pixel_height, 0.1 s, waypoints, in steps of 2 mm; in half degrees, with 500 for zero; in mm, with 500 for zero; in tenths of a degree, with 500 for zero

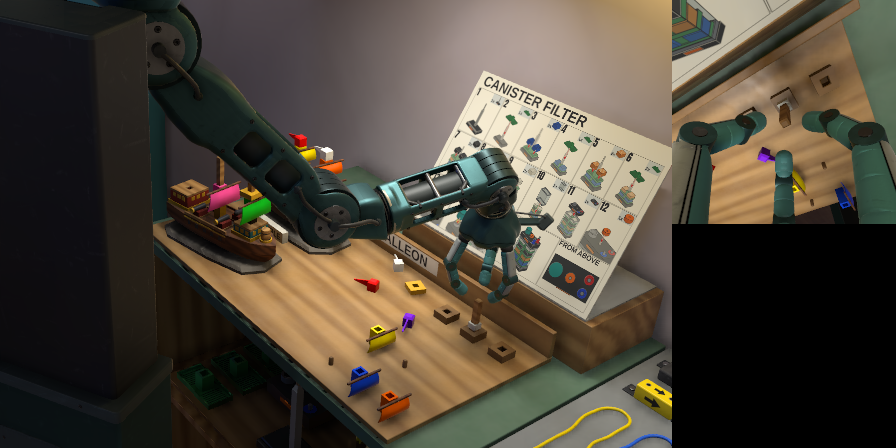R 288 793 1280, 0 100 0, -38 0 -93, 41, tips 0 -28 153, 25 14 153, -25 15 152. Base. Camera 1705, 3 48 88, 100 -6 0

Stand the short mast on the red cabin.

R477297444500498500493t500505498i494497498m506497498 B500500500
